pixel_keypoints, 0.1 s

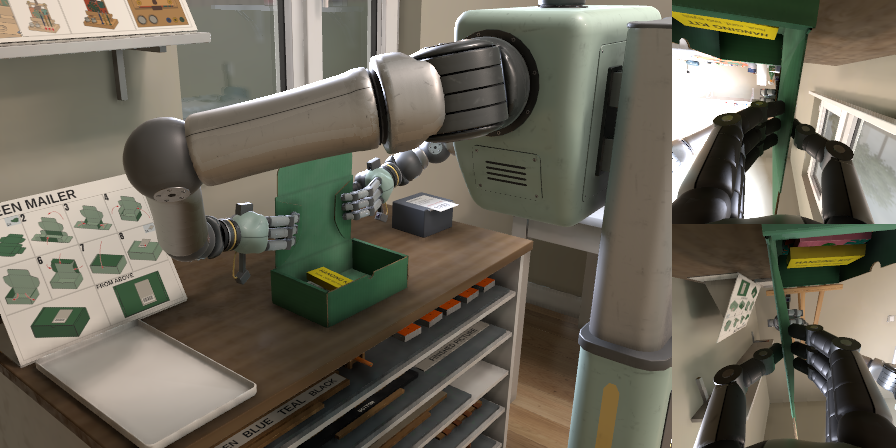R 13 -42 1426, -66 41 -63, 74 22 -64, 5, tips 0 -8 141, 23 13 145, 0 15 145, -23 17 145. L -99 4 1311, 62 -9 78, -78 -19 60, 2, tips 0 10 144, 23 -7 143, 0 -10 146, -23 -13 146. Base. Camera 1382, -1 -94 -34

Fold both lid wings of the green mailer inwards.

R540438500502467499508470502t500508497i500495499m500493498r500494499 L405511500446500498452503501t500484493i500517491m500511495r500506498 B500500500
